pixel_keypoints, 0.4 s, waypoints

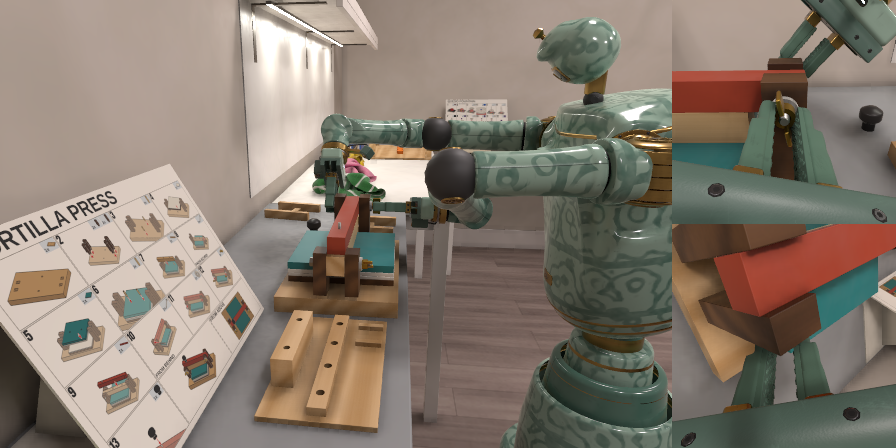R -14 -44 1110, -8 91 -41, -10 -42 -90, 15. L 97 -40 1096, -99 -3 12, 12 -4 99, 15. Base. Camera 397, -1 -96 -29

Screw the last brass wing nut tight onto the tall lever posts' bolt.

R497404499493473493492467506 L594475500541472493541473507 B500500500
